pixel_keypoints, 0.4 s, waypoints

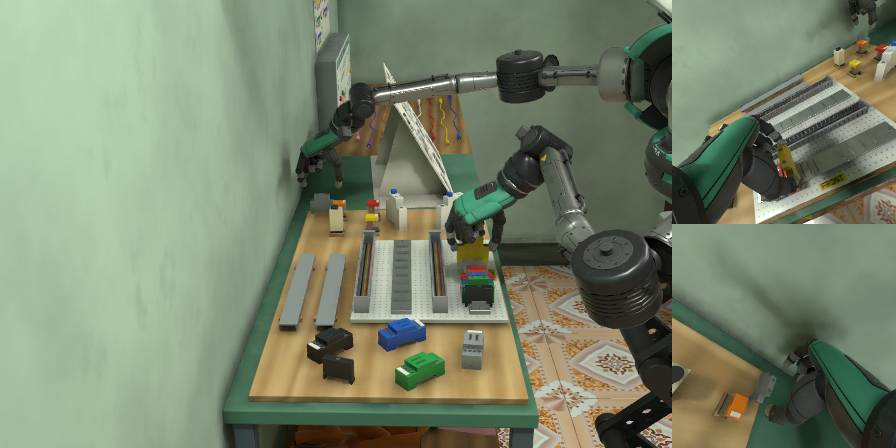R -35 -94 1769, 8 83 55, -98 -5 21, 44, tips 15 6 125, 15 87 126, 7 44 74, -10 41 66, -21 39 60. L 239 35 1367, 5 83 56, 100 0 -8, 31, tips 13 -15 124, 14 -78 125, 6 -45 62, -10 -43 56, -22 -42 51. Base. Camera 664, -5 -93 -38

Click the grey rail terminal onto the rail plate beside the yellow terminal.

R479382505499452505469451506t500500500i500500500m500500500r500500500l500500500 L639451501648536503626537502t503477496i503522495m500501501r500500500l500500500 B500500500
